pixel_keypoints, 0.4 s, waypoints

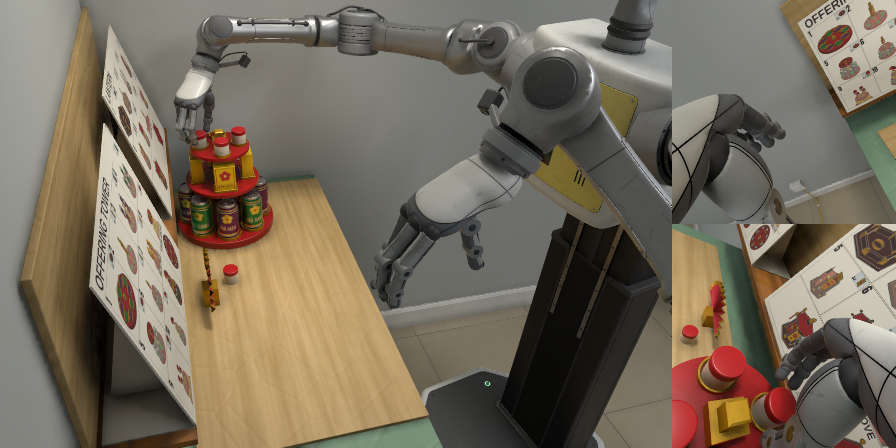R -330 -220 1421, -7 80 59, -40 52 -75, 51, tips 13 17 134, 26 84 135, 6 84 135, -11 44 70. L 107 52 674, -3 81 59, 90 -23 37, 104, tips 9 10 133, 25 -112 135, 7 -113 135, -11 -113 131. Base. Camera 948, 4 -81 -59

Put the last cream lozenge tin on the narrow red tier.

R362264476375327479355345476t501500500i500500500m500500500r500500501 L606433500635546500545588500 B500500500
